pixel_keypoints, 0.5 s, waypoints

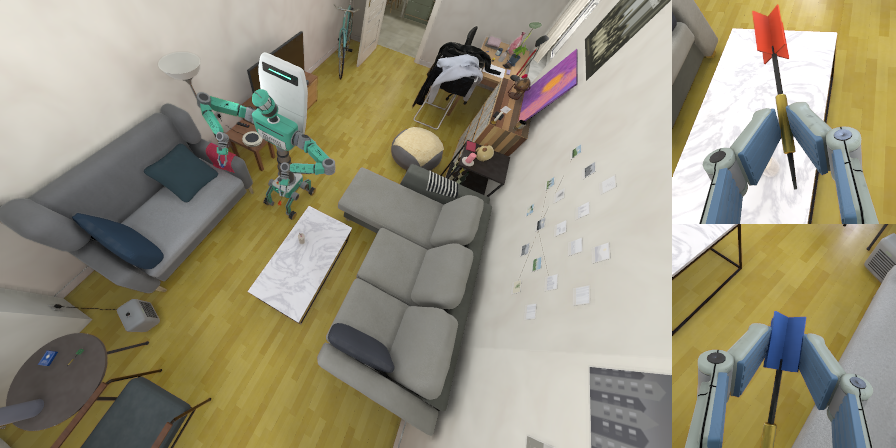R -950 -499 1876, -8 98 17, -100 -8 -5, 20. L -429 -231 1789, -17 97 15, -99 -17 -1, 8. Base. Camera 2538, 8 -45 -89

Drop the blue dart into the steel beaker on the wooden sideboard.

R386388500387410500385410500 L448433500445455500446456500 B487501502
